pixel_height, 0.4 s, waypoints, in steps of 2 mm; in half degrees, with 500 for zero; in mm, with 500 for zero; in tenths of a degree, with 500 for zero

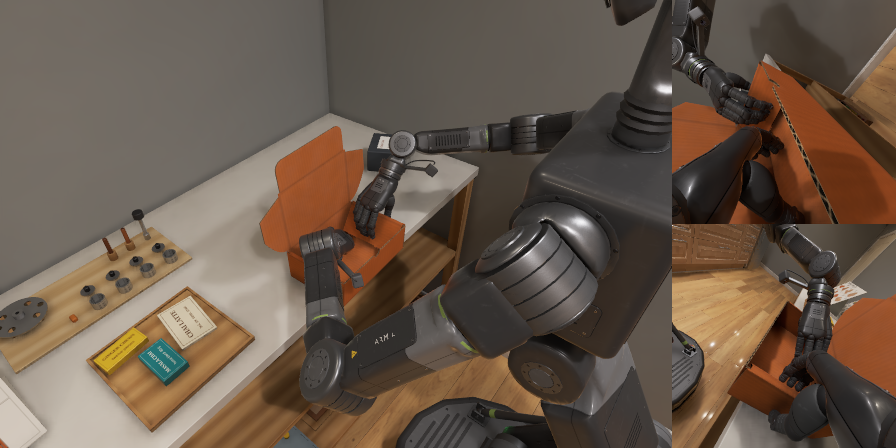R 75 777 899, -4 100 -7, -67 -8 -74, 42, tips 15 21 124, 21 77 126, 4 78 125, -12 79 122, -28 76 109. L -47 804 807, -32 89 31, -63 4 -77, 89, tips 10 6 124, 19 -98 125, 4 -97 126, -12 -99 121, -28 -99 105. Base. Camera 1639, -3 64 76, 100 5 0

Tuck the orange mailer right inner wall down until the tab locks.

R377229426505495494489t500505500i500495500m500494500r500499500l500496500 L330266410498500500498t505498501i502500500m500499500r500500500l500500500 B500500500
